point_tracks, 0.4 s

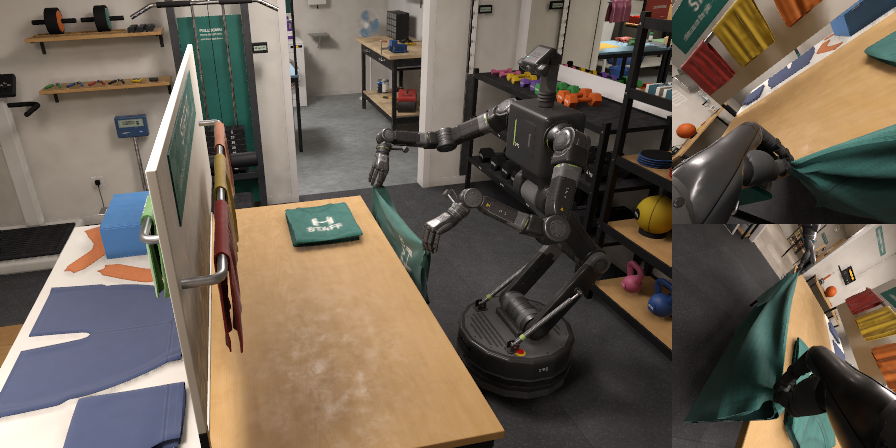R 189 -174 2421, -27 89 36, 3 38 -92, 0, tips 15 38 125, 21 51 126, 8 51 126, -12 47 122, -27 49 110. L 323 80 1896, -21 90 38, 88 0 47, 0, tips 14 -49 124, 22 -57 127, 3 -46 125, -12 -47 122, -28 -49 110. Base. Camera 1837, -3 -90 -44
0: (385.5, 158.9, 2.378)
1: (377.1, 183.3, 2.431)
2: (377.6, 184.8, 2.412)
3: (0.015, 0.038, 0.125)
4: (0.021, 0.051, 0.126)
5: (0.008, 0.051, 0.126)
6: (-0.012, 0.047, 0.122)
7: (-0.027, 0.049, 0.110)
10: (437.2, 214.8, 1.851)
11: (429.8, 245.9, 1.901)
12: (425.2, 246.0, 1.891)
13: (0.014, -0.049, 0.124)
14: (0.022, -0.057, 0.127)
15: (0.003, -0.046, 0.125)
16: (-0.012, -0.047, 0.122)
17: (-0.028, -0.049, 0.110)
base: (0.000, 0.000, 0.000)

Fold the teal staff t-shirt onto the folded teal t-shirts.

0: (386.1, 158.5, 2.378)
1: (377.6, 183.0, 2.430)
2: (378.1, 184.4, 2.412)
3: (0.022, 0.083, 0.098)
4: (0.018, 0.025, 0.113)
5: (0.005, 0.037, 0.118)
6: (-0.012, 0.048, 0.122)
10: (437.9, 214.3, 1.850)
11: (430.5, 245.4, 1.900)
12: (425.9, 245.5, 1.891)
13: (0.021, -0.090, 0.097)
14: (0.019, -0.027, 0.113)
15: (0.005, -0.035, 0.118)
base: (0.009, 0.000, 0.000)
